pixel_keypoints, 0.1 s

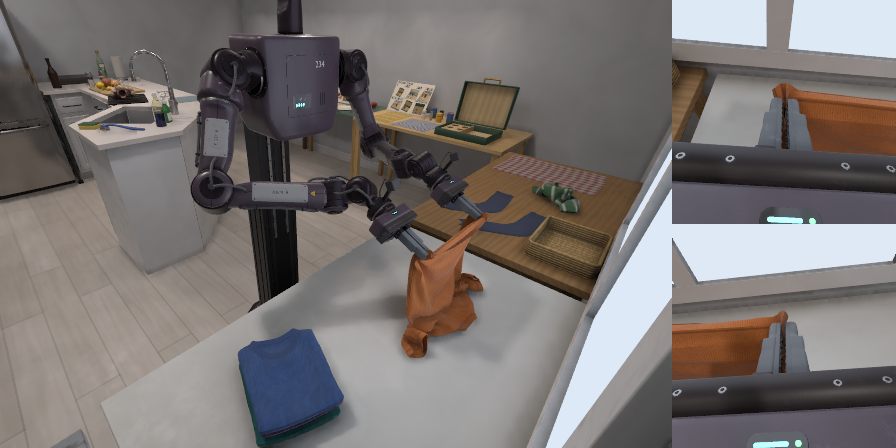R 196 64 737, 64 69 -34, -70 35 -62, 3. L 383 -28 899, 64 70 -33, -70 35 -62, 4. Base. Camera 691, 2 -86 -51

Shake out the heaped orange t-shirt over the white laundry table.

R539495538574547542571551548 L595449533624494541626491535 B500500500
